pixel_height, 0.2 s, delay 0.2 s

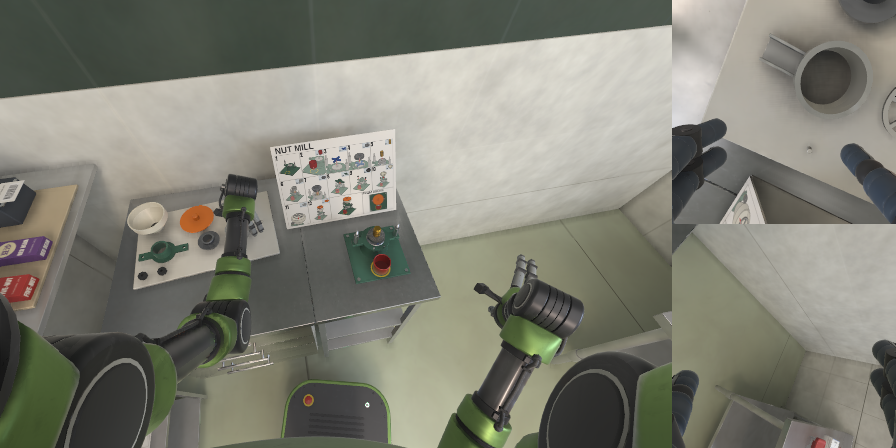R 414 671 257, 42 62 66, 33 -78 52, 126, tips 0 -75 146, 12 74 147, -12 74 147. L -288 812 543, 1 100 -1, -61 1 79, 86, tips 0 52 146, 12 -51 147, -12 -51 147. Base. Camera 918, 0 84 55, 100 0 0

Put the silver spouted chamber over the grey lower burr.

R508286247t500500500i500500500m500500500 L231222084501496501501t500500500i500500500m500500500 B500500500
